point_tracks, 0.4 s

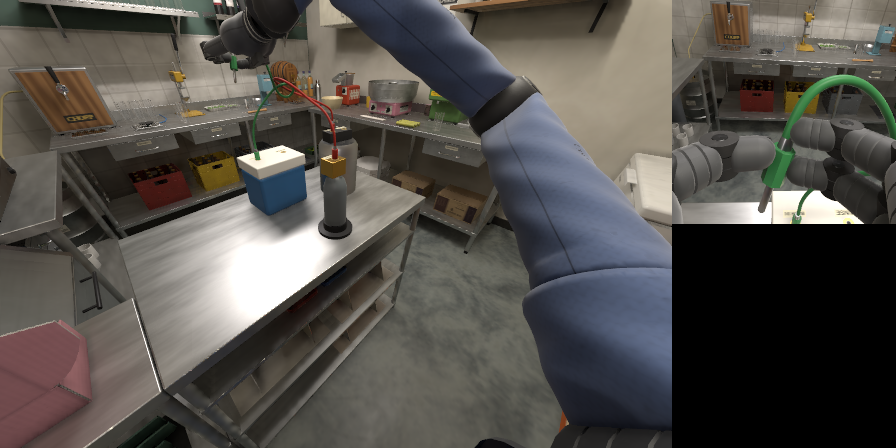R -259 -413 559, -62 -21 75, 76 -40 51, 8, tips 0 -18 157, 15 13 161, -15 12 161. Base. Camera 1342, 0 -80 -60
0: (247.0, 37.8, 0.469)
1: (225.8, 57.7, 0.552)
2: (236.9, 57.4, 0.566)
3: (0.000, -0.018, 0.157)
4: (0.015, 0.013, 0.161)
5: (-0.015, 0.012, 0.161)
base: (0.000, 0.000, 0.000)

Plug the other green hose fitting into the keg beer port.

0: (294.9, 31.4, 0.536)
1: (264.8, 49.6, 0.609)
2: (270.6, 49.1, 0.621)
3: (0.000, 0.001, 0.147)
4: (0.015, -0.005, 0.150)
5: (-0.015, -0.006, 0.150)
